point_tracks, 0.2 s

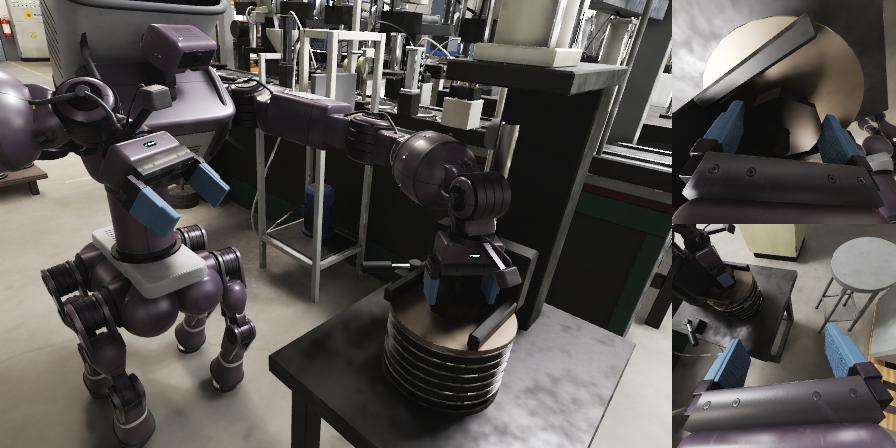R -183 -23 528, 74 68 2, -33 39 -86, 93. L 206 114 691, -4 90 44, -100 -1 -8, 88. Camera 573, 6 -90 -43
0: (121.7, 140.7, 0.525)
1: (217.2, 190.7, 0.576)
2: (161.0, 221.7, 0.479)
10: (471.3, 227.0, 0.638)
11: (426.4, 291.3, 0.686)
12: (489.4, 290.8, 0.695)

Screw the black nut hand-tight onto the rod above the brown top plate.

0: (121.7, 140.4, 0.525)
1: (217.2, 190.4, 0.576)
2: (161.0, 221.3, 0.479)
10: (467.1, 226.3, 0.639)
11: (425.0, 281.9, 0.711)
12: (484.1, 299.3, 0.673)
